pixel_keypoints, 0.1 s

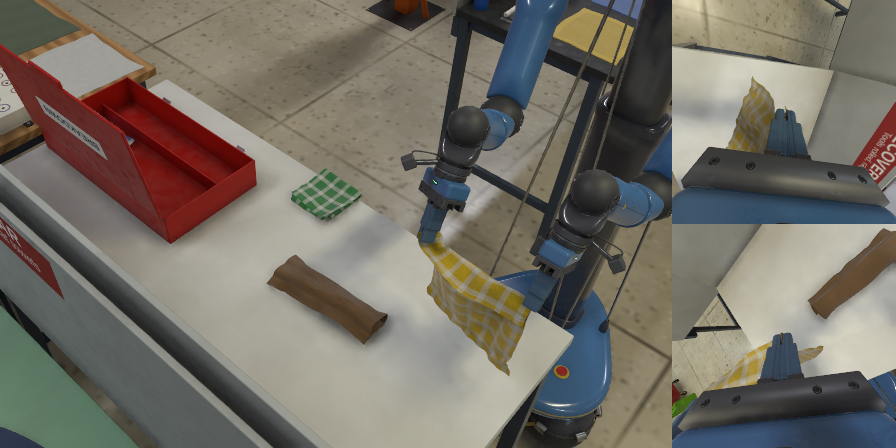R 175 21 1368, -30 90 33, -36 -43 83, 2. L 350 138 1257, -36 86 37, -57 11 -81, 3. Base. Camera 1305, 3 -69 -72

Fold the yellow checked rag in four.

R611430500593520498585510502 L727529500692617498697613502 B500500500
